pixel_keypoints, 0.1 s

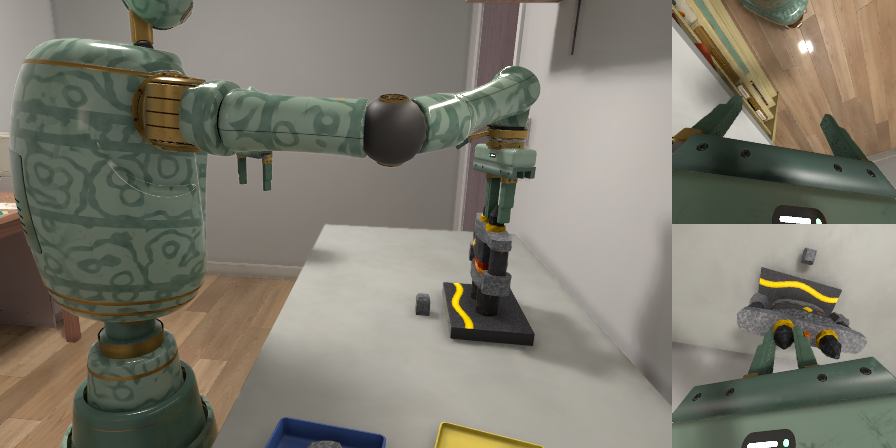R 292 -18 855, -2 96 26, -32 -26 91, 26. L -224 -113 1301, -2 96 26, -67 -21 71, 110. Base. Camera 422, 2 -96 -26

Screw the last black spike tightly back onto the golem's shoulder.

R667384500670490493649478507 L417372500 B500500500
